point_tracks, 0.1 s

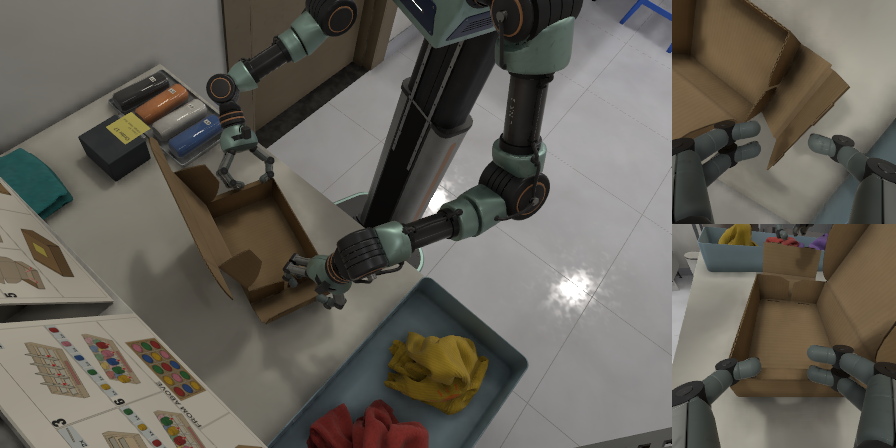R -201 -92 1187, 28 96 7, -83 28 -48, 44, tips 0 -31 130, 12 30 131, -12 30 130. L -61 135 1011, -45 36 82, 76 63 14, 46, tips 0 32 129, 12 -31 131, -12 -31 131. Base. Camera 1080, 12 -50 -86
0: (236.7, 136.7, 1.178)
1: (263.5, 181.8, 1.202)
2: (239.2, 188.3, 1.172)
3: (0.000, -0.031, 0.130)
4: (0.012, 0.030, 0.131)
5: (-0.012, 0.030, 0.130)
10: (331.1, 272.2, 0.913)
11: (317.6, 298.4, 1.016)
12: (293.0, 278.7, 1.007)
13: (0.000, 0.032, 0.129)
14: (0.012, -0.031, 0.131)
15: (-0.012, -0.031, 0.131)
base: (0.000, 0.000, 0.000)

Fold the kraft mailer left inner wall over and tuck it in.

0: (237.7, 138.8, 1.188)
1: (263.8, 183.6, 1.212)
2: (240.3, 189.9, 1.182)
3: (0.000, -0.030, 0.130)
5: (-0.012, 0.028, 0.131)
10: (329.4, 282.7, 0.894)
11: (319.2, 296.8, 1.009)
12: (290.0, 287.0, 0.987)
13: (0.000, 0.032, 0.130)
